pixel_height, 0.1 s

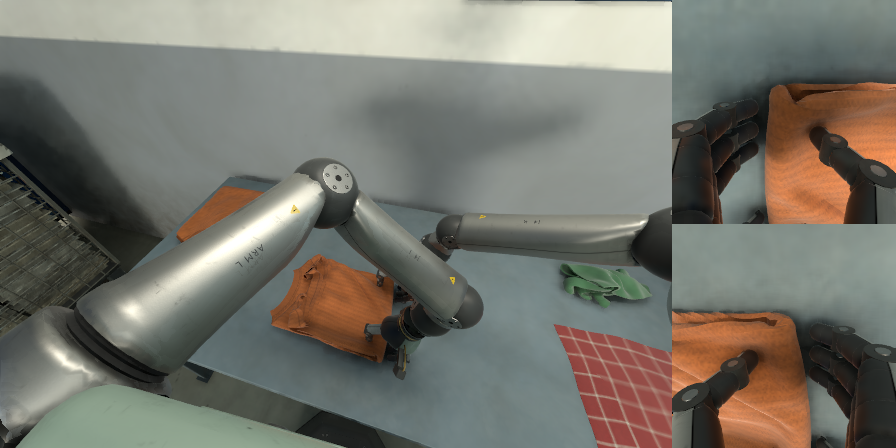R 168 666 379, -28 96 10, 90 29 -33, 48, tips 0 -33 145, 23 32 146, 0 32 147, -23 31 147. L 120 667 218, -26 96 9, -91 -28 32, 47, tips 0 33 145, 23 -32 147, 0 -32 147, -23 -32 147. Base. Head 12 45. Camera 693, 0 71 71, 100 0 0

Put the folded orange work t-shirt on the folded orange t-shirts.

R389287026500500500499t500501500i500500500m500499500r500499500 L380342025500500500501t500500500i500501500m500501500r500500500 B500500500
